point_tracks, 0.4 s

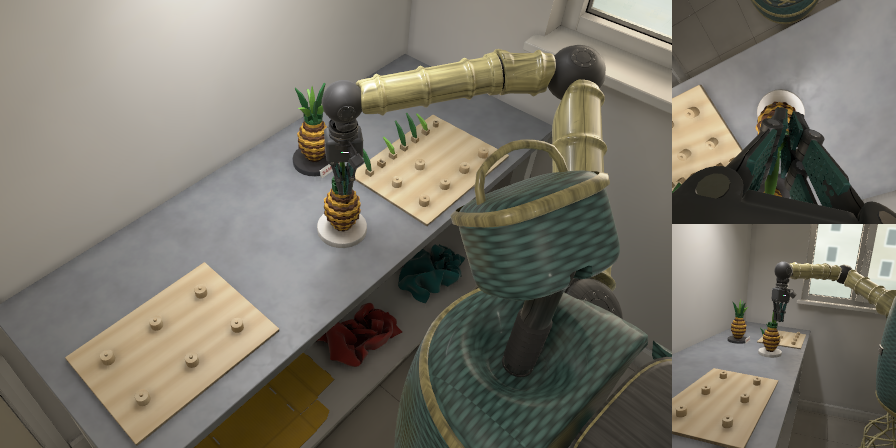R 19 -96 1470, 2 67 74, -100 8 -5, 5. Base. Camera 1997, -1 -68 -73
0: (342.6, 141.9, 1.381)
1: (348.6, 181.1, 1.470)
2: (337.8, 181.9, 1.469)
base: (0.000, 0.000, 0.000)

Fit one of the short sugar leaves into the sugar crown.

0: (342.8, 143.3, 1.383)
1: (348.7, 182.4, 1.472)
2: (337.8, 183.2, 1.471)
